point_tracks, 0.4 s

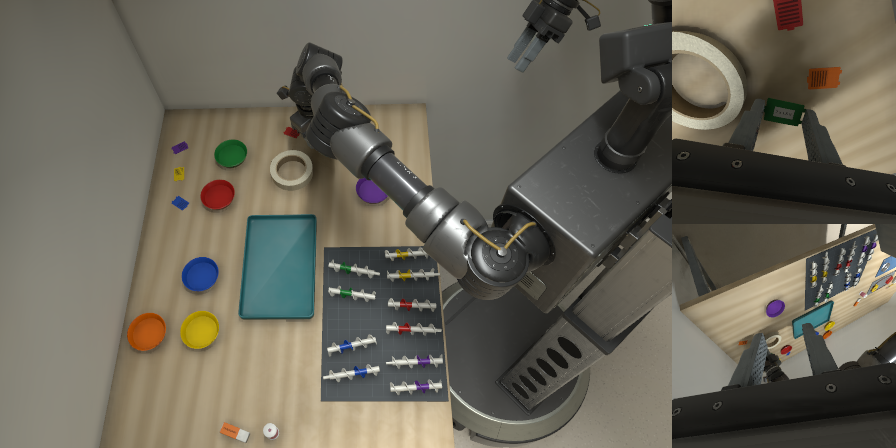R 386 -347 1192, -44 72 54, 7 62 -78, 42. L -47 -229 1482, 11 44 89, 73 -64 23, 44. Base. Camera 1251, -5 -47 -88
0: (553.8, 7.1, 1.128)
1: (512.6, 53.9, 1.216)
2: (521.9, 65.4, 1.168)
10: (310.7, 107.7, 1.375)
11: (326.2, 128.9, 1.489)
12: (308.3, 143.6, 1.474)
base: (0.000, 0.000, 0.000)

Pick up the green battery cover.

0: (553.7, 7.3, 1.128)
1: (512.5, 54.0, 1.216)
2: (521.8, 65.5, 1.169)
10: (332.2, 93.6, 1.322)
11: (352.8, 112.4, 1.431)
12: (338.1, 127.4, 1.428)
